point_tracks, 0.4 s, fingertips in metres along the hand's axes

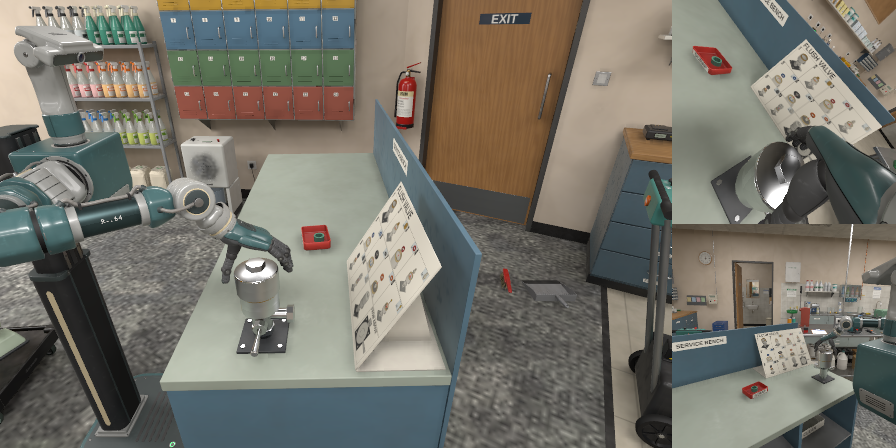R -171 101 809, 0 89 45, 89 -21 40, 96, tips 15 -17 120, 21 111 121, 4 111 123, -12 112 119, -28 109 99. Base. Camera 648, -1 -89 -46
0: (249.2, 220.1, 0.755)
1: (228.0, 277.3, 0.786)
2: (280.8, 263.3, 0.833)
3 thumb: (0.015, -0.017, 0.120)
4 index: (0.021, 0.111, 0.121)
5 middle: (0.004, 0.111, 0.123)
6 ring: (-0.012, 0.112, 0.119)
7 little: (-0.028, 0.109, 0.099)
base: (0.000, 0.000, 0.000)

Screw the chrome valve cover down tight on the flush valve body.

0: (250.2, 220.3, 0.755)
1: (240.0, 285.3, 0.762)
2: (269.9, 256.8, 0.857)
3 thumb: (0.015, -0.017, 0.121)
5 middle: (0.004, 0.112, 0.123)
6 ring: (-0.012, 0.112, 0.118)
